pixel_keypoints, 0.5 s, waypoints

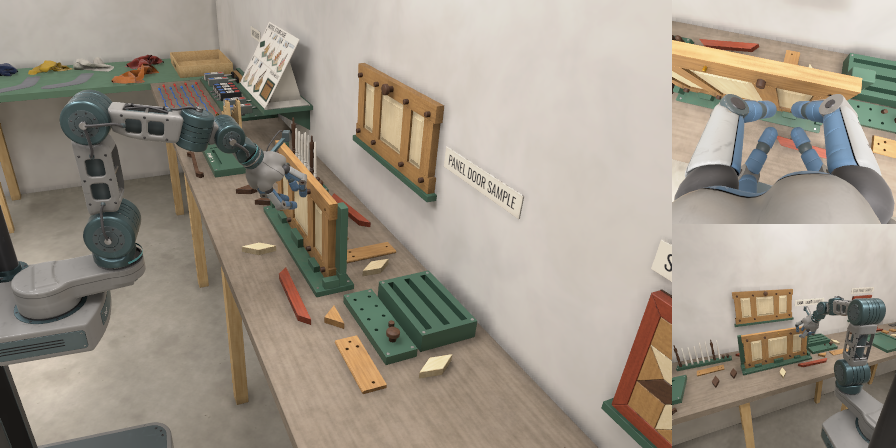R -112 -75 1437, 52 49 70, -5 83 -55, 35, tips 0 -27 158, 27 0 157, 0 27 157, -27 0 157. Base. Camera 888, 2 -87 -49

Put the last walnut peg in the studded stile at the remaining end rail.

R449434447478474442489482423t500500500i501500500m500501500r500500500 B500500501
